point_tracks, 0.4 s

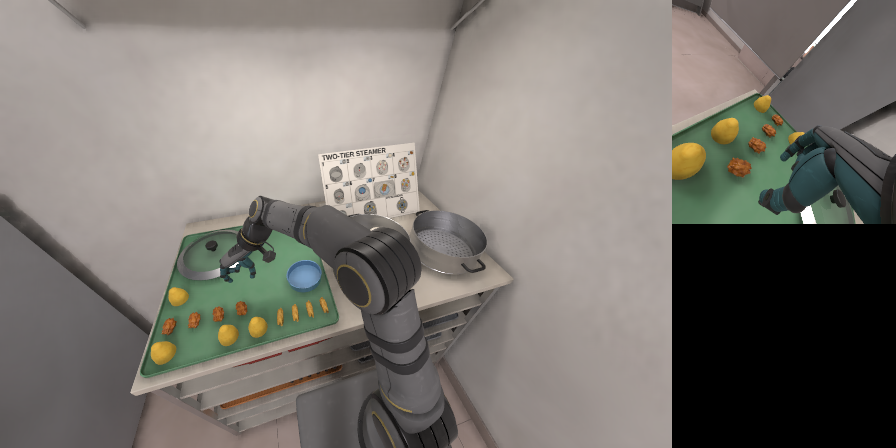R -254 142 598, 0 76 64, -97 16 -19, 28, tips 12 12 105, 13 67 105, 5 37 62. Base. Camera 618, 0 -76 -65
0: (225.7, 244.8, 0.521)
1: (249.3, 274.5, 0.603)
2: (230.6, 278.2, 0.594)
3: (0.012, 0.012, 0.105)
4: (0.013, 0.067, 0.105)
5: (0.005, 0.037, 0.062)
base: (0.000, 0.000, 0.000)

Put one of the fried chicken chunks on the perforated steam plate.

0: (190.9, 264.9, 0.509)
1: (219.7, 291.3, 0.593)
2: (199.7, 297.6, 0.579)
